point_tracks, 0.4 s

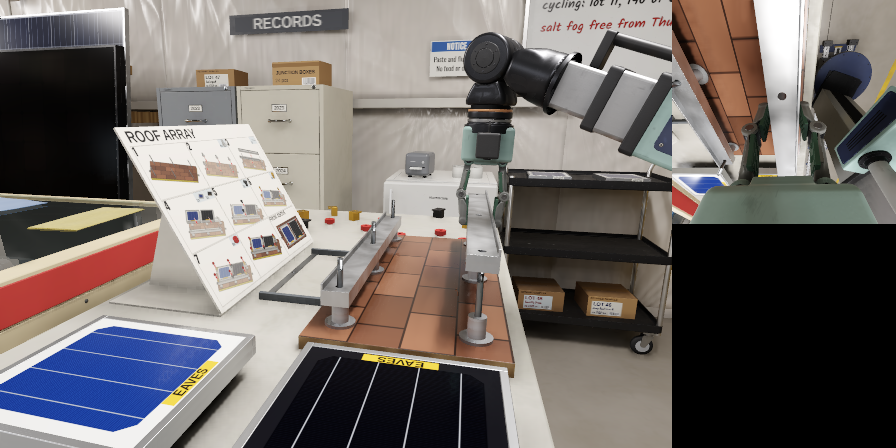R 223 -13 723, -2 97 22, 96 8 -26, 36. Base. Camera 1157, 0 -98 -22
0: (486.7, 135.7, 0.696)
1: (460.5, 213.2, 0.730)
2: (498.2, 216.0, 0.716)
base: (0.000, 0.000, 0.000)

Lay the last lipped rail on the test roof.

0: (487.2, 143.2, 0.698)
1: (464.2, 220.3, 0.731)
2: (495.2, 222.8, 0.719)
